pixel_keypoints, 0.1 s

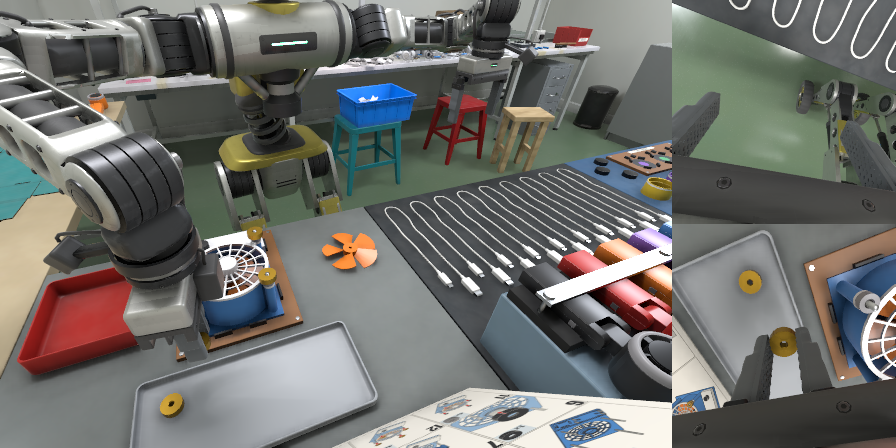R -160 132 376, -1 79 61, -23 -60 77, 22. L 318 -259 761, 0 80 60, -88 28 -38, 110. Base. Camera 1223, 0 -80 -60

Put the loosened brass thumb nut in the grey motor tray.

R341620536366729551375705505 L649249499 B500500500
